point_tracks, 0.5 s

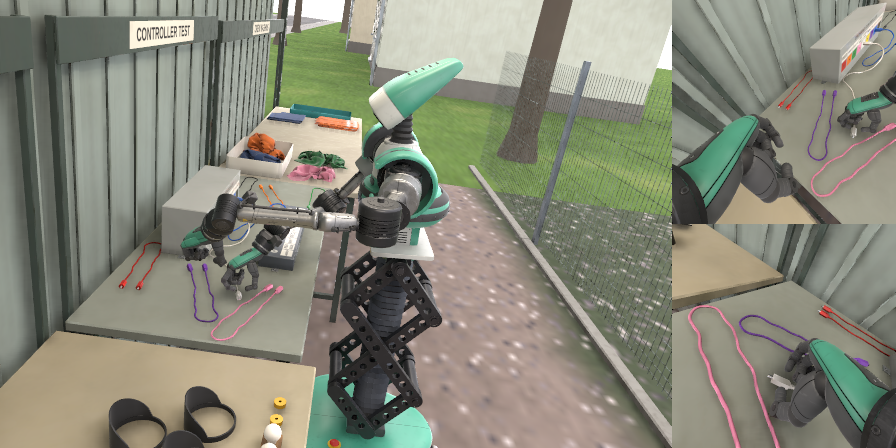R -287 204 1603, -6 99 10, -95 -3 -30, 14, tips 18 26 107, 17 67 107, 6 43 74, -10 40 66, -22 40 59. L -310 94 1318, 3 81 59, 85 29 -44, 15, tips 17 -26 106, 17 -68 108, 6 -44 74, -10 -40 66, -21 -39 59. Base. Camera 1646, 13 -92 -36
0: (240.8, 251.6, 1.591)
1: (244.8, 291.2, 1.608)
2: (233.2, 291.3, 1.598)
3: (0.018, 0.026, 0.107)
4: (0.017, 0.067, 0.107)
5: (0.006, 0.043, 0.074)
6: (-0.010, 0.040, 0.066)
7: (-0.022, 0.040, 0.059)
10: (200.1, 221.7, 1.247)
11: (214.3, 263.4, 1.311)
12: (203.8, 258.8, 1.326)
13: (0.017, -0.026, 0.106)
14: (0.017, -0.068, 0.108)
15: (0.006, -0.044, 0.074)
16: (-0.010, -0.040, 0.066)
17: (-0.021, -0.039, 0.059)
base: (0.000, 0.000, 0.000)

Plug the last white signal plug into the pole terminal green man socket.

0: (240.4, 255.2, 1.595)
1: (244.3, 294.7, 1.612)
2: (232.7, 294.8, 1.601)
4: (0.017, 0.067, 0.108)
5: (0.006, 0.044, 0.075)
6: (-0.010, 0.040, 0.067)
7: (-0.021, 0.040, 0.059)
10: (200.2, 221.7, 1.247)
11: (214.3, 263.3, 1.311)
12: (203.9, 258.8, 1.326)
15: (0.006, -0.043, 0.074)
16: (-0.010, -0.040, 0.065)
17: (-0.021, -0.040, 0.059)
